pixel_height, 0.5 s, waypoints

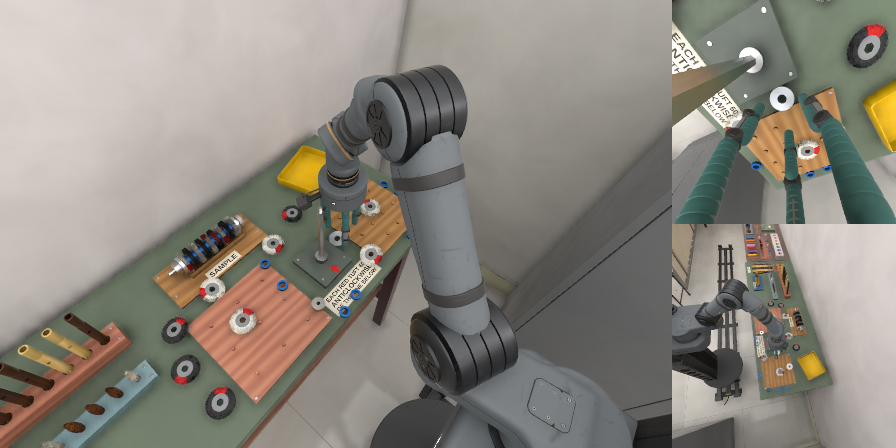R 32 687 505, 4 100 8, -92 0 39, 61. Base. Camera 726, 2 80 60, 100 -2 0

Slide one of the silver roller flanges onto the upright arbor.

R342232015 B500500500
